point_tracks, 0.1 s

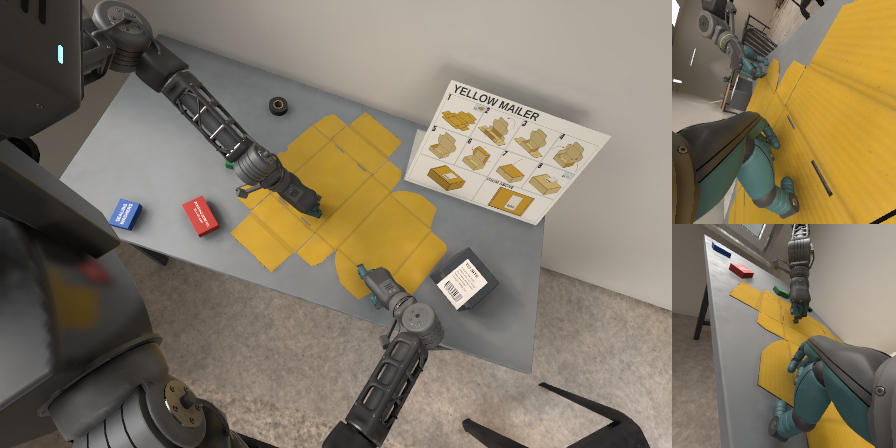R 81 167 928, -21 21 95, -45 -88 10, 29, tips 16 17 107, 16 78 107, 6 44 75, -10 40 66. L -79 -66 990, 19 -6 98, -74 -66 11, 29, tips 15 -16 107, 16 -77 106, 6 -44 74, -10 -40 66. Base. Camera 913, 14 -34 -93
0: (381.0, 284.4, 0.814)
1: (370.2, 295.1, 0.926)
2: (361.5, 278.1, 0.931)
3: (0.016, 0.017, 0.107)
4: (0.016, 0.078, 0.107)
5: (0.006, 0.044, 0.075)
6: (-0.010, 0.040, 0.066)
10: (293.5, 199.4, 0.873)
11: (300.4, 193.9, 0.993)
12: (313.2, 205.3, 0.988)
13: (0.015, -0.016, 0.107)
14: (0.016, -0.077, 0.106)
15: (0.006, -0.044, 0.074)
16: (-0.010, -0.040, 0.066)
base: (0.000, 0.000, 0.000)

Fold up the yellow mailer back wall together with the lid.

0: (380.6, 284.6, 0.816)
1: (370.0, 295.3, 0.928)
2: (361.3, 278.4, 0.933)
3: (0.016, 0.016, 0.107)
6: (-0.010, 0.040, 0.067)
10: (293.1, 200.7, 0.883)
11: (299.6, 194.9, 1.003)
12: (312.4, 206.3, 0.998)
13: (0.016, -0.016, 0.107)
14: (0.016, -0.078, 0.107)
